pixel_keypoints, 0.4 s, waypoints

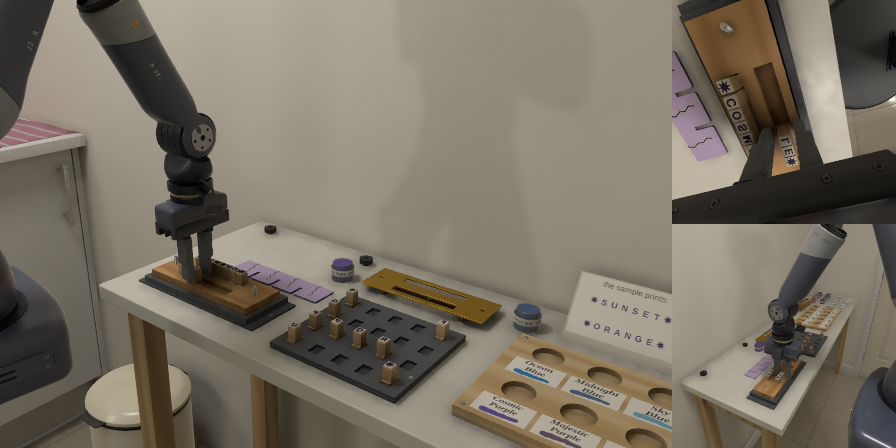R -226 73 1054, -1 93 36, -61 28 -74, 26. Camera 493, 1 -93 -36

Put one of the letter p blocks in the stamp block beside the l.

R370434472386536474363549473
